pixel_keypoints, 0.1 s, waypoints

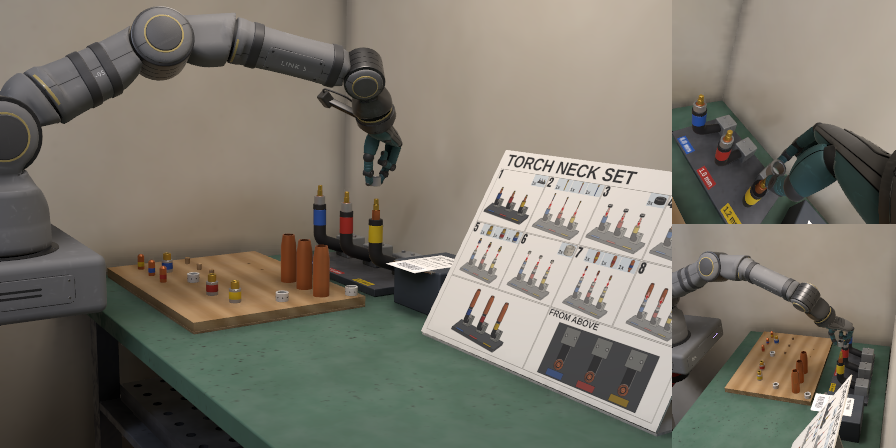R 69 -78 1536, -20 92 35, 69 -12 72, 8, tips 13 24 104, 13 52 105, 5 38 53. Base. Camera 396, 1 -98 -18

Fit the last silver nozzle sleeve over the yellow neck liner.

R555344502536444504544443500t501511497i501489497m500500500
